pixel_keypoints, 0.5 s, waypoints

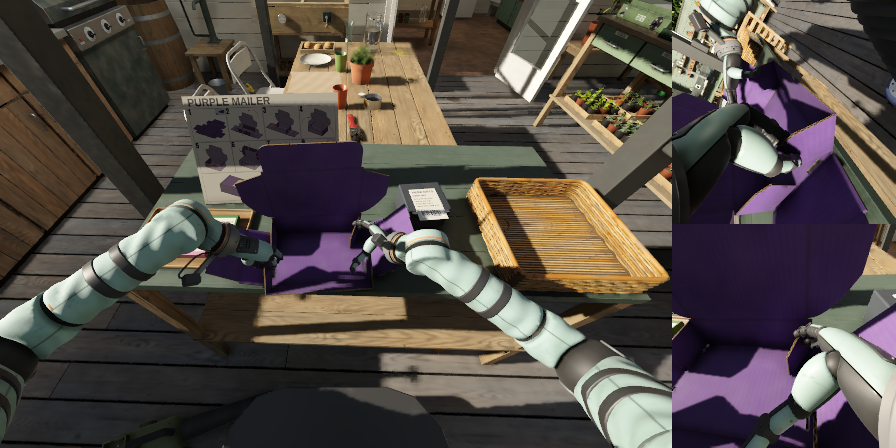R 37 56 612, -74 43 51, 12 -67 74, 81, tips 13 -31 89, 21 111 90, 2 111 91. L -158 94 574, -2 49 87, -100 7 -6, 8, tips 13 -29 105, 18 -48 106, 4 -51 105. Base. Head 0 45. Camera 579, 0 -63 -78

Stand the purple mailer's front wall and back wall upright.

R557502507512558503516513505t500500500i476492500m518500500 L416527501426561501434560501t501493498i500508499m500508500 B500500500 E501500
